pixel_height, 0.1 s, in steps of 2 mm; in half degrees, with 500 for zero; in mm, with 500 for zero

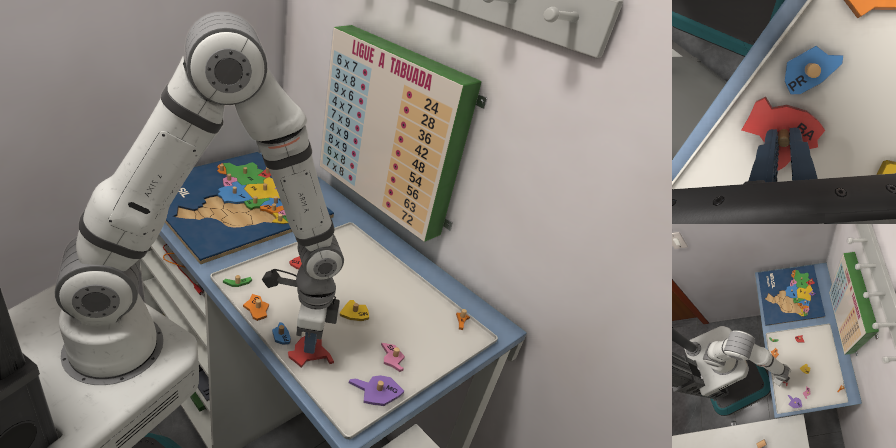R 32 791 728, 0 100 0, 12 0 99, 10. Camera 1580, 6 57 82, 99 -10 0

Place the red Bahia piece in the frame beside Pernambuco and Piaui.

R309341396500500500490
